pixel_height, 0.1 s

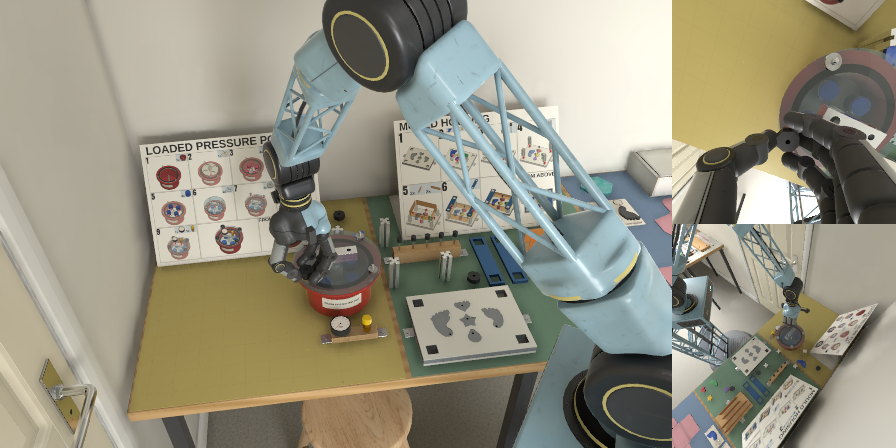R -102 834 865, 1 100 0, 88 0 48, 23, tips 0 -19 175, 30 8 174, 0 27 179, -30 8 174. Camera 974, -3 64 77, 100 4 0

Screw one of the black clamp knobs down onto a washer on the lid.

R303268142500552500485t500519492i500500500m500477493r500500500
